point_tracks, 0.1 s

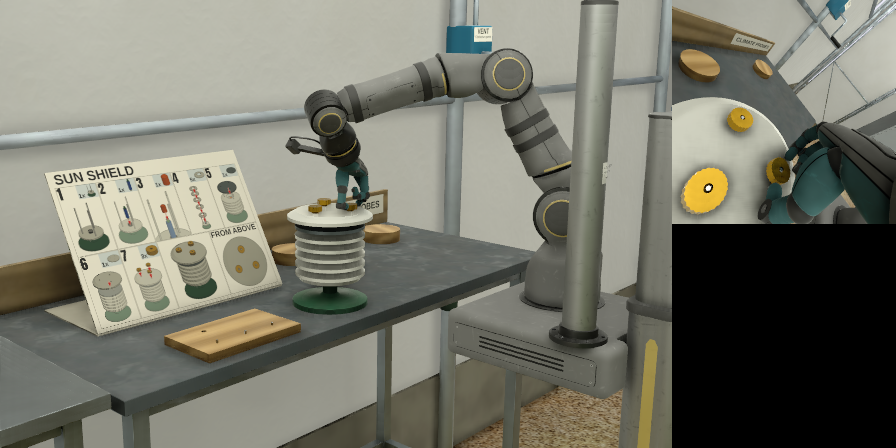R 31 -27 1614, 0 97 22, 56 -19 81, 20, tips 14 17 90, 14 62 91, 6 37 62. Base. Camera 1355, 0 -98 -22
0: (351.8, 144.1, 1.587)
1: (345.7, 210.1, 1.598)
2: (357.3, 206.5, 1.630)
3: (0.014, 0.017, 0.090)
4: (0.014, 0.062, 0.091)
5: (0.006, 0.037, 0.062)
base: (0.000, 0.000, 0.000)

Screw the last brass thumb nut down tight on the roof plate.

0: (351.1, 144.3, 1.589)
1: (349.2, 210.6, 1.596)
2: (352.9, 206.4, 1.634)
3: (0.013, 0.016, 0.090)
5: (0.006, 0.037, 0.063)
